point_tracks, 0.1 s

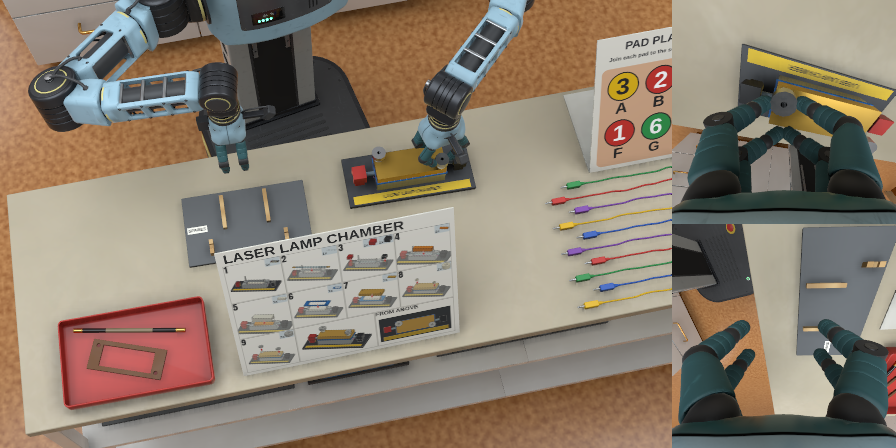R -200 -149 1894, 1 39 92, 16 91 -38, 70, tips 19 -43 131, 19 43 131, -19 43 131, -19 -43 131. L 201 -144 1936, 1 38 92, -91 38 -15, 21, tips 18 19 131, 19 -19 131, -19 -6 127, -19 5 127. Base. Camera 2625, -1 -39 -92
0: (224.3, 115.3, 1.784)
1: (228.9, 125.4, 1.912)
2: (234.4, 166.4, 1.877)
3: (0.019, -0.043, 0.131)
4: (0.019, 0.043, 0.131)
5: (-0.019, 0.043, 0.131)
6: (-0.019, -0.043, 0.131)
10: (442.2, 121.0, 1.825)
11: (427.4, 154.0, 1.933)
12: (446.2, 146.2, 1.939)
13: (0.018, 0.019, 0.131)
14: (0.019, -0.019, 0.131)
15: (-0.019, -0.006, 0.127)
16: (-0.019, 0.005, 0.127)
base: (0.000, 0.000, 0.000)

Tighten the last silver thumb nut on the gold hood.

0: (224.4, 115.4, 1.784)
1: (228.9, 125.5, 1.912)
2: (234.4, 166.5, 1.877)
6: (-0.019, -0.044, 0.131)
10: (448.9, 120.8, 1.825)
11: (436.7, 148.5, 1.937)
12: (449.9, 151.3, 1.934)
13: (0.018, 0.002, 0.125)
14: (0.019, 0.007, 0.120)
15: (-0.019, 0.004, 0.121)
16: (-0.019, -0.006, 0.121)
